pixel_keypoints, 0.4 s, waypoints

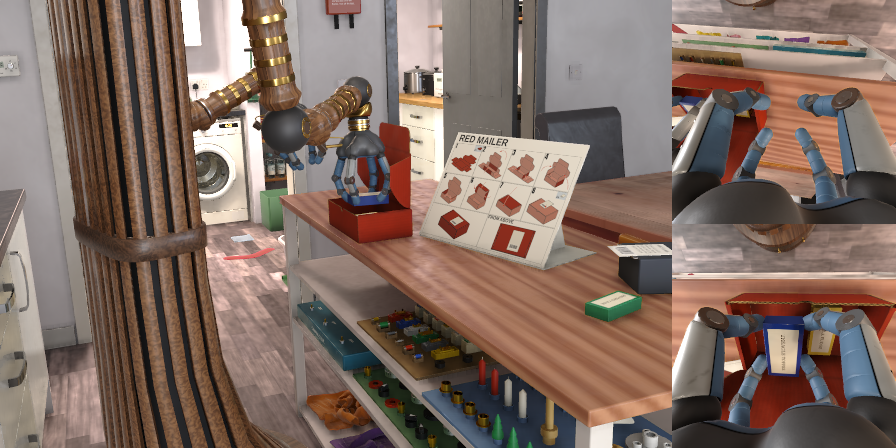R 76 -77 1973, 7 98 16, 44 -18 88, 76, tips 0 -48 178, 48 0 178, 1 47 178, -48 -1 178. L -90 -186 2144, 29 94 18, -88 18 44, 60, tips 0 40 179, 40 0 179, 0 -39 179, -39 0 179. Base. Camera 512, -5 -97 -24

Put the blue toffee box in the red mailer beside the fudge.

R529394502525461504538456497t500507498i489493497m493491497r509505498 L457348500t500500500i500500500m500500500r500500500 B500500500
